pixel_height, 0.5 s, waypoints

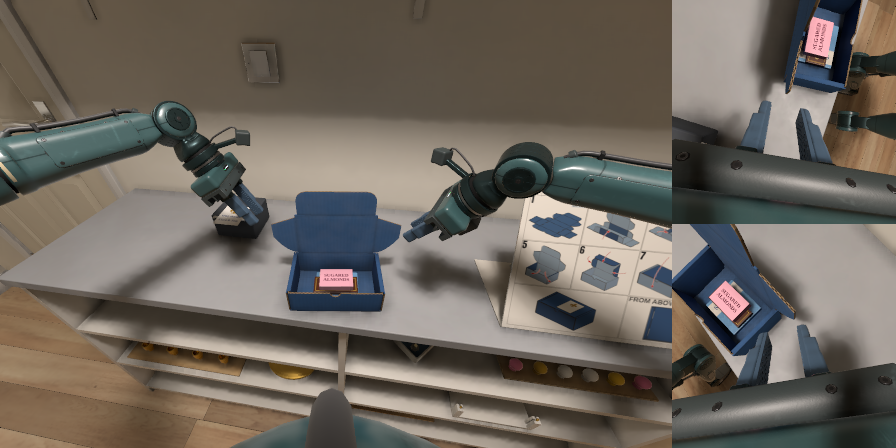R 158 321 388, -45 81 37, 58 -5 82, 30. L -174 310 429, 49 87 -1, -1 -1 -100, 30. Base. Camera 485, 0 62 79, 100 0 0

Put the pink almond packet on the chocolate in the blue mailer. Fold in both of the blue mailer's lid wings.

R417214176490432491500 L253213175 B500500500
